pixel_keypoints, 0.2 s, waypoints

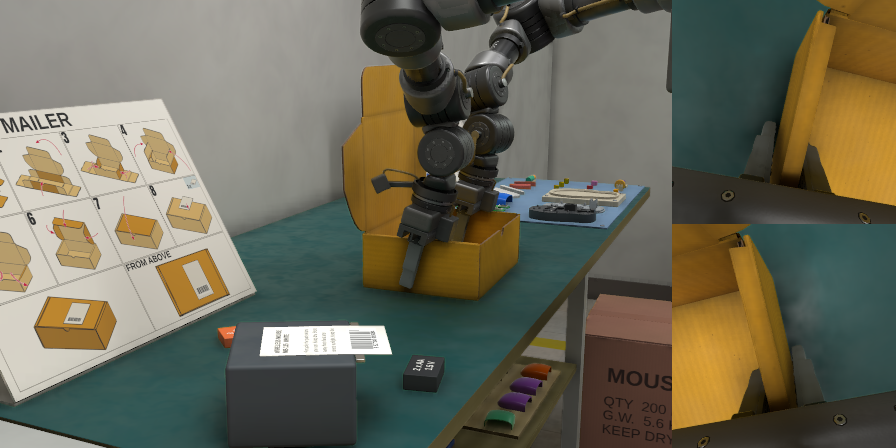R 223 36 1555, -21 93 30, 43 -18 89, 18. L 117 83 1334, -23 93 30, 43 -18 89, 18. Base. Camera 379, -1 -98 -20

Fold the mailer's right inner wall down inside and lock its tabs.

R638435501616530501622524501 L592473501576575501568584501 B500500500
